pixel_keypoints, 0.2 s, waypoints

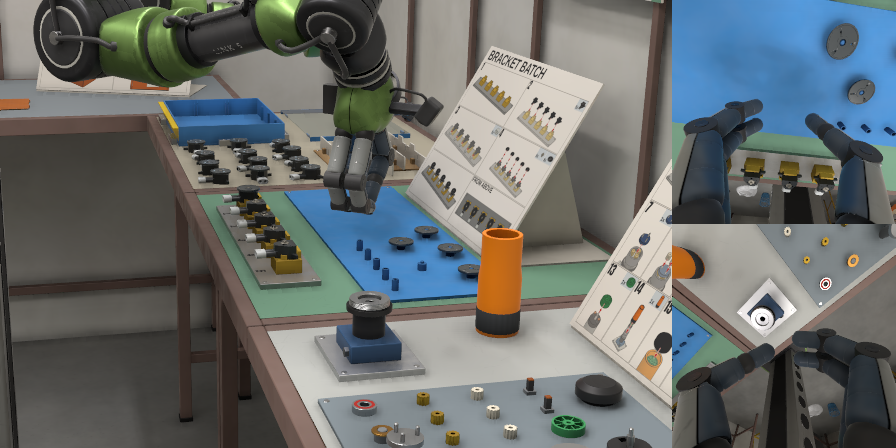R 29 -16 1202, -1 96 28, -38 25 -89, 17, tips 0 -18 129, 12 16 131, -12 17 130. L 46 -62 1760, -2 96 29, 28 29 -92, 46, tips 0 32 145, 12 -31 147, -12 -31 146. Base. Camera 1311, 2 -96 -28

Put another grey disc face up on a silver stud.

R528312500533470502519484498t500500500i500500500m500499500 L577343486580464485568448487t500500500i500499500
